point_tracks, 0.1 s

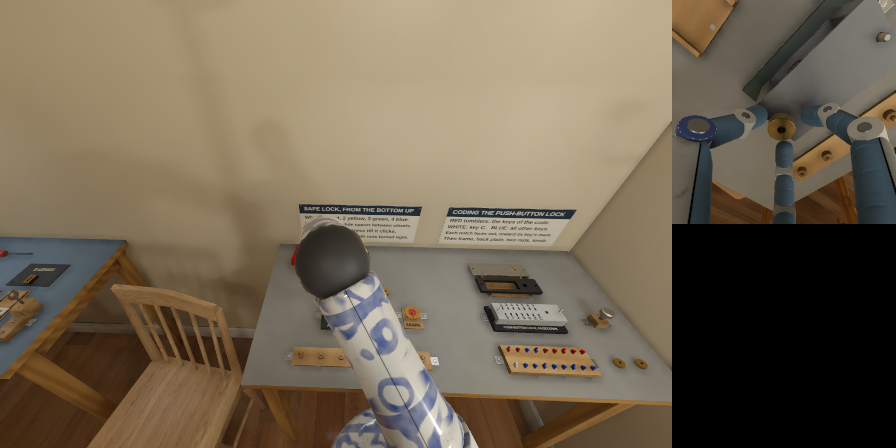R -13 235 836, 1 77 64, 23 62 -75, 35, tips 0 -26 146, 22 13 146, -22 13 147. Base. Camera 804, 0 -77 -64
0: (329.9, 274.0, 0.759)
1: (328.8, 292.0, 0.856)
2: (332.7, 307.0, 0.815)
3: (0.000, -0.026, 0.146)
4: (0.022, 0.013, 0.146)
5: (-0.022, 0.013, 0.147)
base: (0.000, 0.000, 0.000)

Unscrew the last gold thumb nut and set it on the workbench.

0: (329.9, 273.8, 0.760)
1: (329.1, 292.8, 0.854)
2: (332.4, 305.5, 0.819)
3: (0.000, -0.022, 0.146)
4: (0.018, 0.011, 0.146)
5: (-0.018, 0.010, 0.147)
